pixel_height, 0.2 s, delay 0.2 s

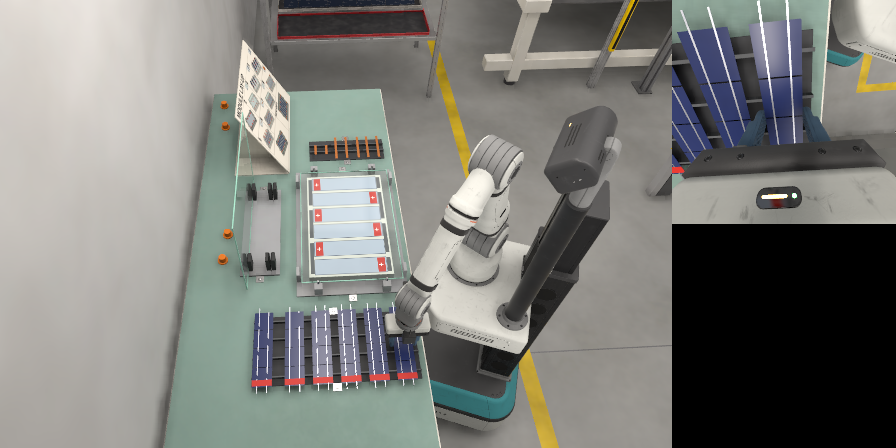R 183 1305 603, 0 100 0, 100 0 6, 52. Base. Camera 1322, 0 79 61, 100 0 0

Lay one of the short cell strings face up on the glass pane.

R402336033500496500496 B500500500
